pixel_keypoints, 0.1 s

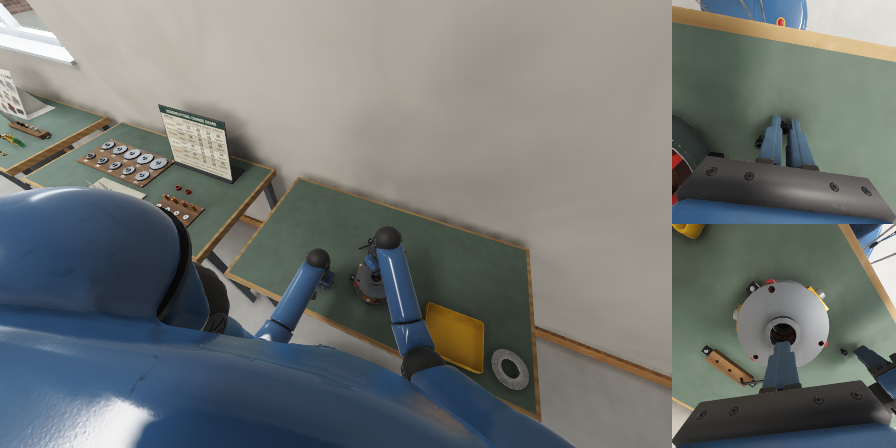R 145 171 816, 0 57 82, -83 46 -32, 0. L -57 244 897, 0 58 82, -90 -35 25, 12. Base. Camera 1759, 0 -58 -82

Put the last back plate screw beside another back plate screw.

R544546500541566500536570500 L483571501480586502490593499 B500500500
